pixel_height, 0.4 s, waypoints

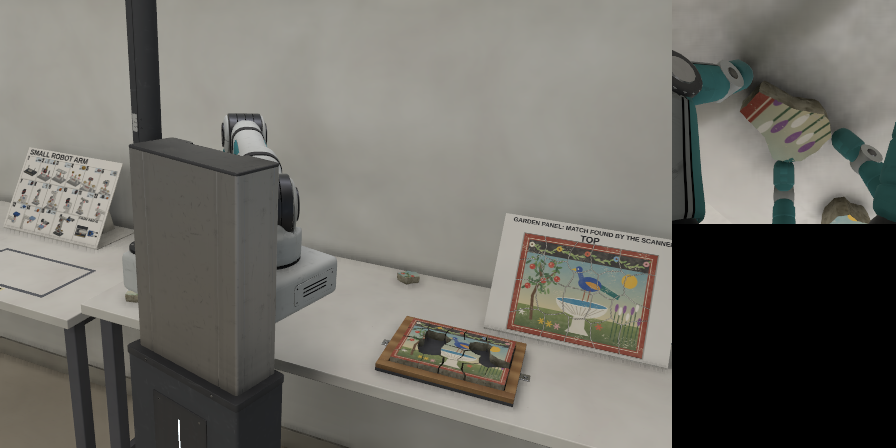R -294 724 1814, 0 100 0, -20 0 -98, 77, tips 0 -47 146, 112 -36 130, 28 38 147, -27 37 146, -113 -36 129. Base. Camera 746, 2 33 94, 100 -5 0

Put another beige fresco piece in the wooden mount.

R230242023500500500499t500500500i500500501m500500500r500500500l500500500 B500500500
